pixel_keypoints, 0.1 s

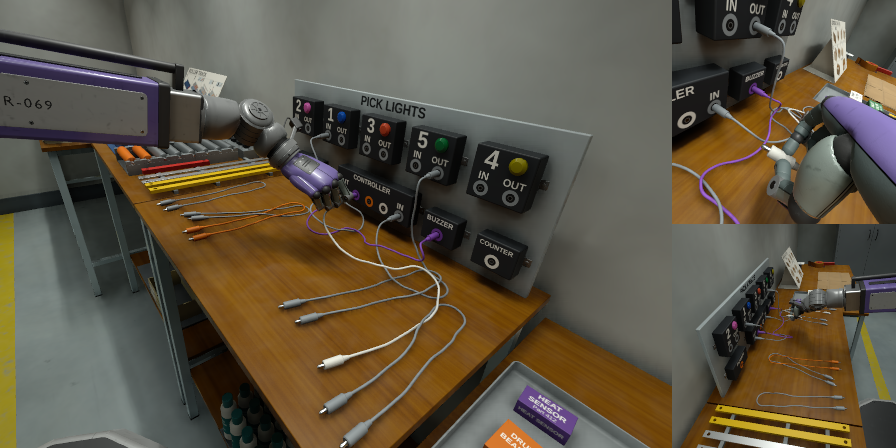R -1 -33 701, 30 72 63, 79 19 -59, 0, tips 18 38 104, 19 57 103, 7 33 70, -8 28 64, -17 31 56. Base. Camera 390, 6 -89 -46

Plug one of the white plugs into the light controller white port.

R481419546503486531509488527t504526475i505479484m500500500r500500499l500500501 B500500500
